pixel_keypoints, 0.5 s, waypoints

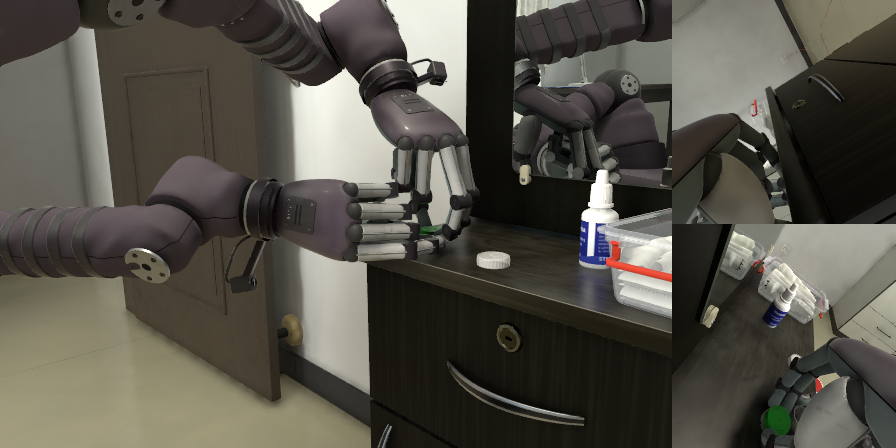R 108 3 669, 7 98 20, 45 15 -88, 21, tips 15 24 139, 23 59 140, 7 62 141, -10 36 58, -23 36 52. L 89 13 648, 93 2 37, -36 -19 91, 23, tips 15 -14 139, 15 -69 140, 7 -35 80, -9 -32 70, -22 -32 63. Camera 789, -4 -98 -21

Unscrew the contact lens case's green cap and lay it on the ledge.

R591335501589499491603503511t502528491i498489495m499484492r501500501l500500500 L478514499574509502596523496t500500500i499500501m500500500r500500500l500500500
